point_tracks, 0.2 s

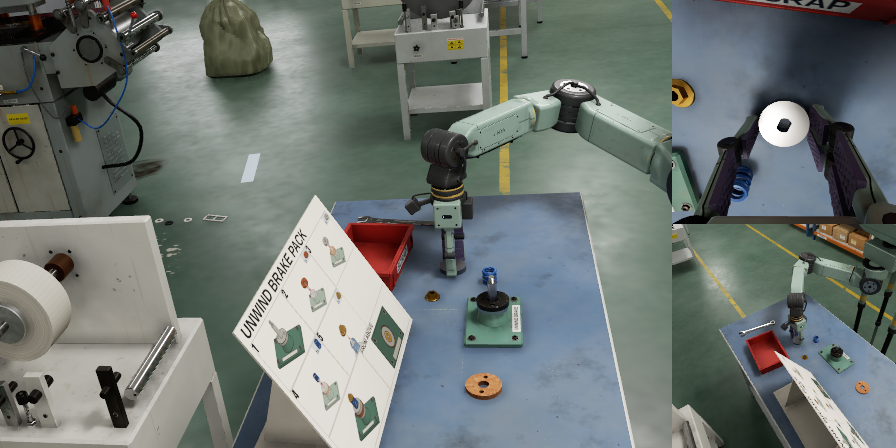R 238 74 1612, 13 89 44, 20 -46 86, 53. Base. Camera 830, -13 -89 -44
0: (447.8, 206.5, 1.559)
1: (450.1, 268.3, 1.580)
2: (452.8, 250.5, 1.644)
base: (0.000, 0.000, 0.000)

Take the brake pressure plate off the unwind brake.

0: (447.8, 206.4, 1.559)
1: (449.9, 270.0, 1.575)
2: (453.0, 248.9, 1.649)
